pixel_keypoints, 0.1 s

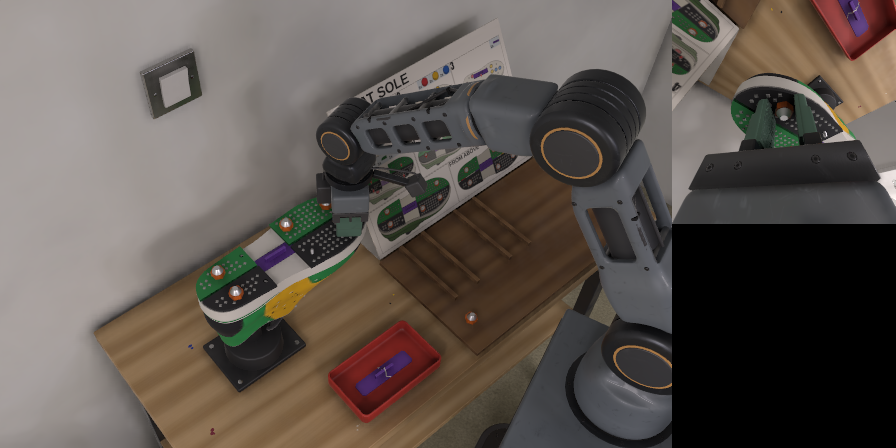R 19 -6 1169, 0 64 77, 5 76 -64, 27. Camera 1118, -1 -64 -77

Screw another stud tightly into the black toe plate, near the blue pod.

R512413499504478498519508502
